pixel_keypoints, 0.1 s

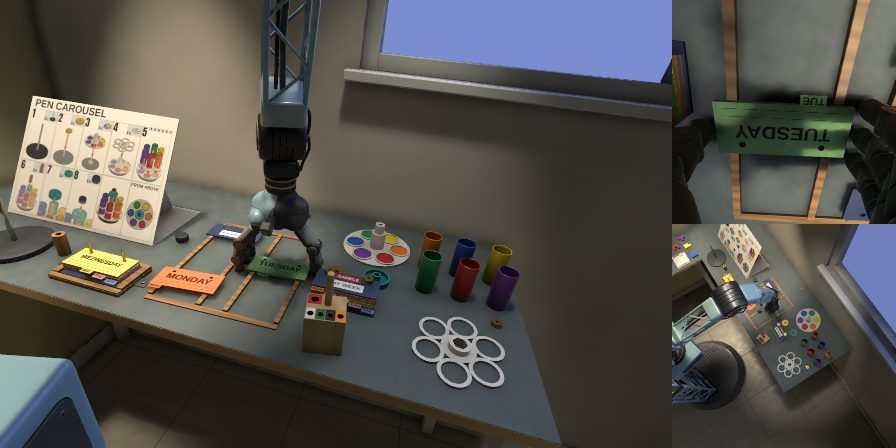R -123 84 751, -9 87 49, -98 -17 12, 137, tips 0 -81 176, 30 79 178, 0 79 178, -30 78 178. Camera 1268, 9 -87 -48

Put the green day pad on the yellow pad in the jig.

R444484500476565501411547499t500504500i500494500m500495500r500496500
